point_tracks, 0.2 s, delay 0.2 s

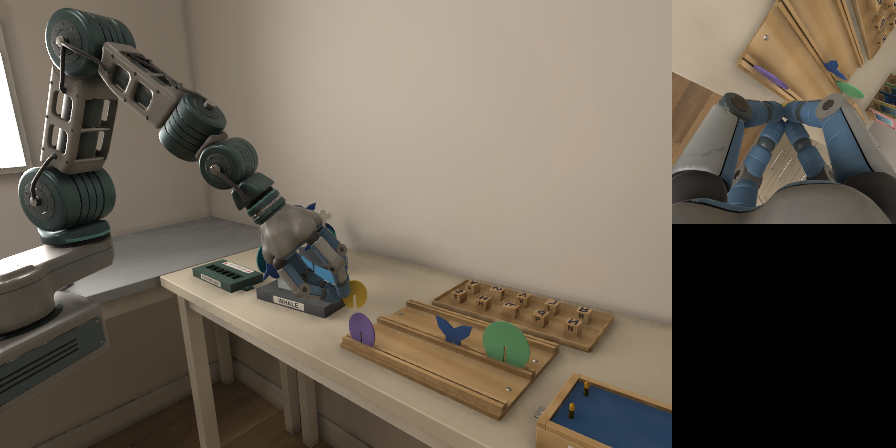R 1 106 691, 63 76 15, 51 -26 -82, 7, tips 0 -13 156, 13 0 157, 0 13 157, -11 0 157. Base. Camera 383, -6 -97 -24
0: (287.8, 231.9, 0.673)
1: (331.3, 289.3, 0.702)
2: (339.8, 287.0, 0.679)
3: (0.000, -0.013, 0.156)
4: (0.013, 0.000, 0.157)
5: (0.000, 0.013, 0.157)
6: (-0.011, 0.000, 0.157)
base: (0.000, 0.000, 0.000)

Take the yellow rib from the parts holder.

0: (273.9, 223.9, 0.690)
1: (315.6, 276.3, 0.734)
2: (323.6, 273.6, 0.722)
3: (0.000, -0.012, 0.156)
4: (0.010, 0.000, 0.155)
5: (0.000, 0.009, 0.156)
6: (-0.008, 0.000, 0.156)
